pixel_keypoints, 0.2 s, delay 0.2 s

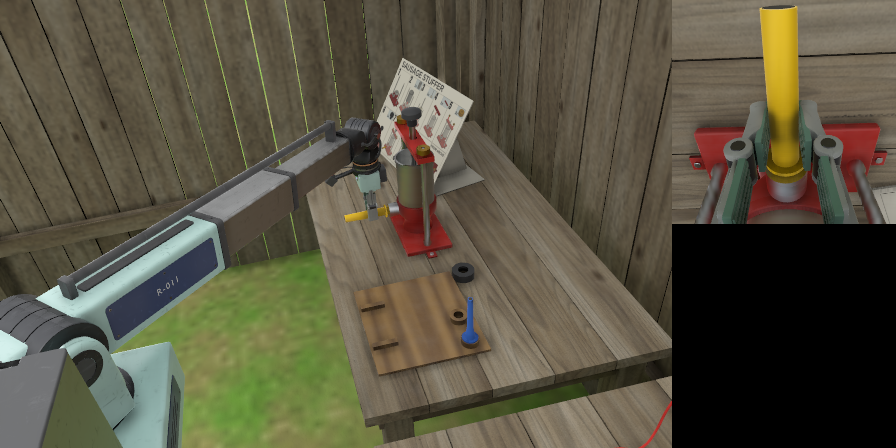R 93 -32 1515, 14 81 57, -18 -55 82, 20. Base. Camera 936, -13 -81 -57

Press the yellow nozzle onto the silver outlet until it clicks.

R536420501542482506541475496 B500500500
